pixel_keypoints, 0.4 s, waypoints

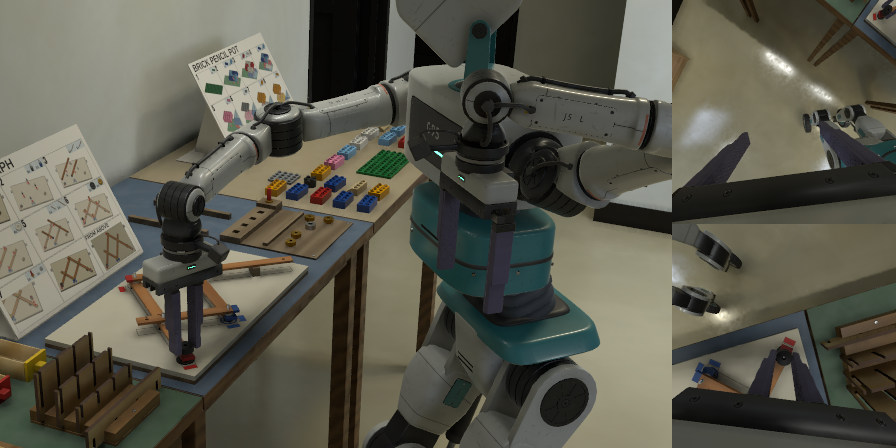R -257 202 1792, -3 92 39, -73 24 -64, 28. L 180 78 1431, -4 92 39, -35 -38 86, 128. Base. Camera 942, 4 -92 -39

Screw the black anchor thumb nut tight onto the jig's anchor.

R347581500355676491344674509 L638461500 B500500500
